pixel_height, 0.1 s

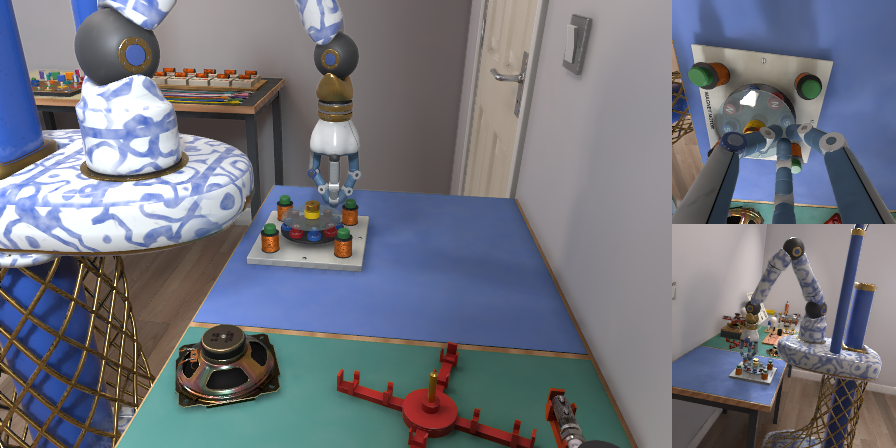R 1 383 905, 0 100 0, 86 0 -51, 6, tips 0 -10 147, 10 5 147, -9 6 147. Base. Camera 471, 1 44 90, 100 -1 0

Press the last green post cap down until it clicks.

R335205073500513500500t500500500i500500500m500500500 B500500500
